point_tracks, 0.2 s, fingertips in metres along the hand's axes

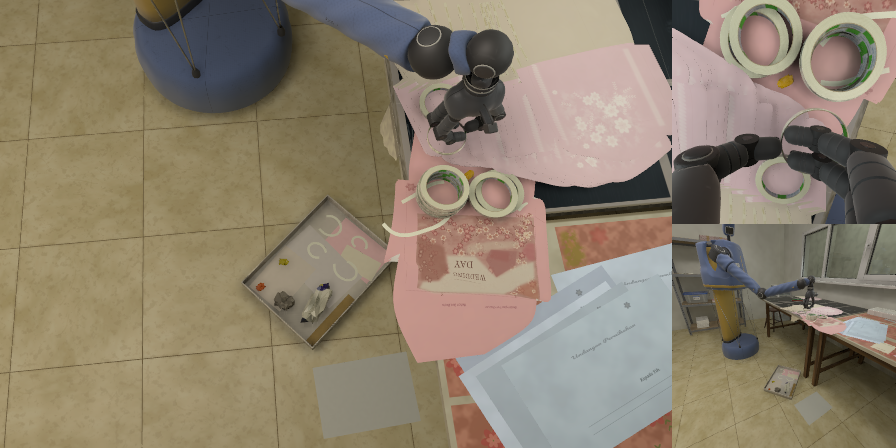R 260 -191 1227, 3 33 94, -97 23 -5, 3, tips 0 -14 158, 15 10 160, -15 15 159. Camera 1894, 2 -34 -94
0: (472.3, 99.2, 1.113)
1: (467.2, 128.6, 1.227)
2: (456.2, 131.2, 1.226)
3 thumb: (0.000, -0.014, 0.158)
4 index: (0.015, 0.010, 0.160)
5 middle: (-0.015, 0.015, 0.159)

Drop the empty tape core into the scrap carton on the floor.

0: (473.1, 98.8, 1.114)
1: (467.0, 128.5, 1.227)
2: (457.7, 130.7, 1.226)
3 thumb: (0.000, -0.011, 0.156)
4 index: (0.015, 0.008, 0.159)
5 middle: (-0.015, 0.013, 0.159)
